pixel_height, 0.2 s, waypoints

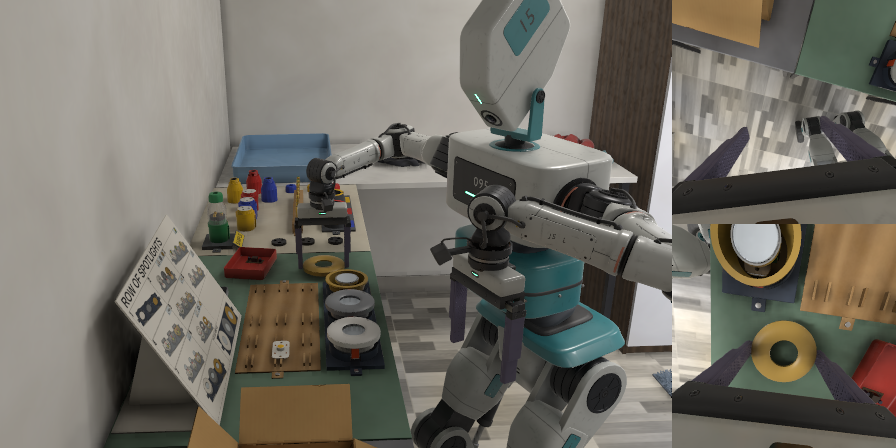R -43 751 1680, 0 100 0, -100 0 -4, 113. L 235 609 982, 0 100 0, -43 0 90, 128. Base. Camera 778, 0 36 93, 100 1 0

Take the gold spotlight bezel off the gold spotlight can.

R323266015500499500491 L480352169 B499500500
